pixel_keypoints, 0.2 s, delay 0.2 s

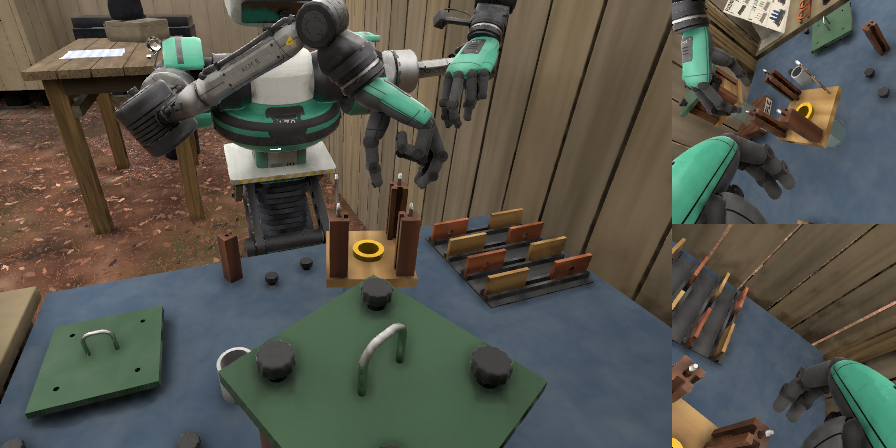R 89 -65 570, 0 93 35, 100 -2 4, 46, tips 15 16 124, 24 77 125, 6 77 125, -10 41 61, -22 40 55. L 233 -200 762, 10 90 42, 64 -38 67, 44, tips 15 -17 124, 24 -76 125, 6 -76 125, -10 -40 66, -21 -39 59. Base. Camera 513, 0 -86 -51

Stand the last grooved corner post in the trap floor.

R496261533476396522522390544t500500500i500500500m500500500r500500505l500500504 L624236499629334497615344502t501501500m500500500r500500501l500500500 B500500500
